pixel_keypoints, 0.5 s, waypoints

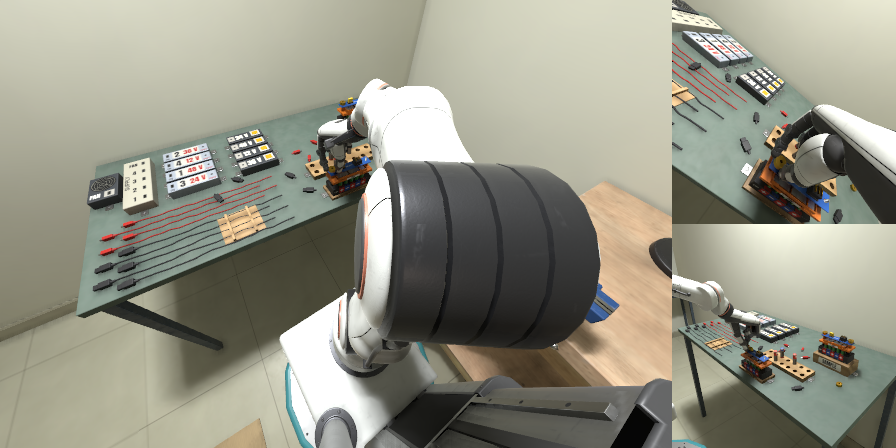R -11 -184 728, -4 54 84, -55 -71 44, 0, tips 6 53 177, 38 79 178, 9 64 99, -14 59 88, -31 57 80. Base. Camera 589, 0 -60 -80

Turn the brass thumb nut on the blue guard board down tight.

R496366500497417500494411500t516510497i491491496m500500500r500500500l500500500 B500500499
